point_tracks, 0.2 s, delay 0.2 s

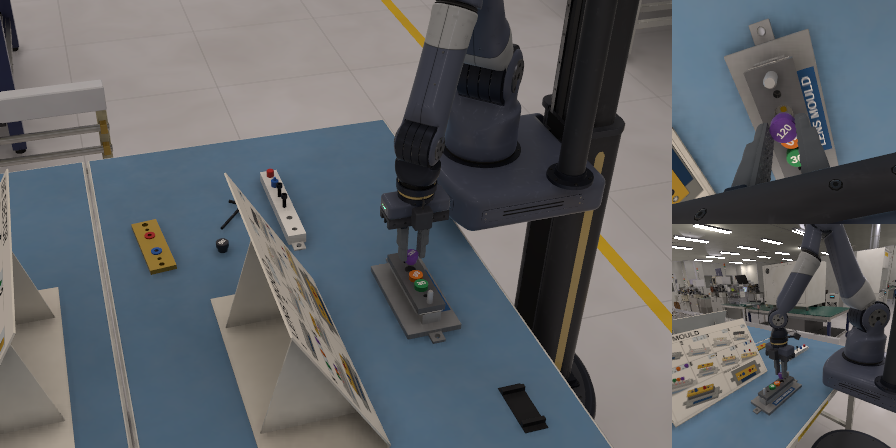R 135 49 1692, -1 82 58, 96 -16 24, 23. Base. Camera 1910, 1 -81 -58
0: (414.8, 194.3, 1.622)
1: (399.3, 252.5, 1.687)
2: (422.2, 248.4, 1.697)
base: (0.000, 0.000, 0.000)

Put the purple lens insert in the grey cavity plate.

0: (414.2, 199.9, 1.629)
1: (404.9, 256.6, 1.696)
2: (415.6, 254.7, 1.701)
base: (0.000, 0.000, -0.001)
